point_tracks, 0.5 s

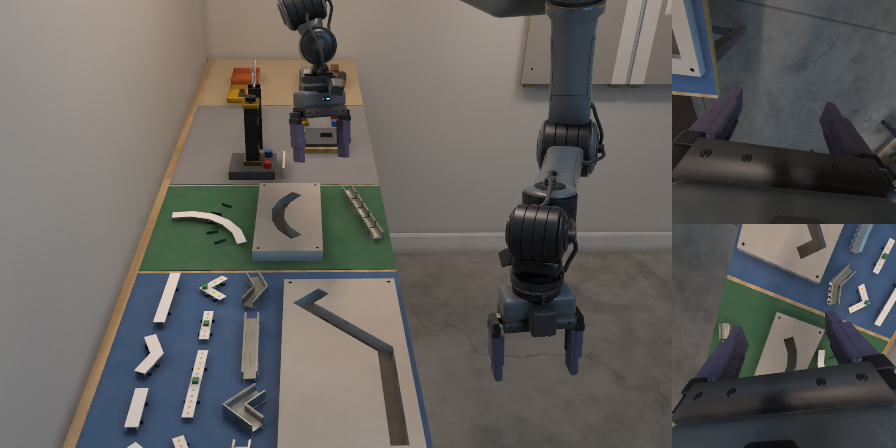R -28 -140 1484, 4 98 20, -83 14 -54, 94. L 280 200 1055, 9 90 42, 100 -9 -2, 94. Base. Camera 845, 2 -87 -48
0: (318.3, 91.2, 1.459)
1: (344.4, 150.0, 1.515)
2: (296.1, 155.3, 1.453)
10: (535.2, 291.0, 1.004)
11: (573.9, 361.2, 1.053)
12: (492.8, 367.9, 1.056)
base: (0.000, 0.000, 0.000)

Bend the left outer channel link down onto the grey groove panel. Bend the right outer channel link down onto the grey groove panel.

0: (321.0, 89.0, 1.520)
1: (348.3, 147.3, 1.557)
2: (297.1, 149.4, 1.512)
10: (481.0, 276.2, 1.074)
11: (516.2, 360.8, 1.079)
12: (454.9, 335.2, 1.161)
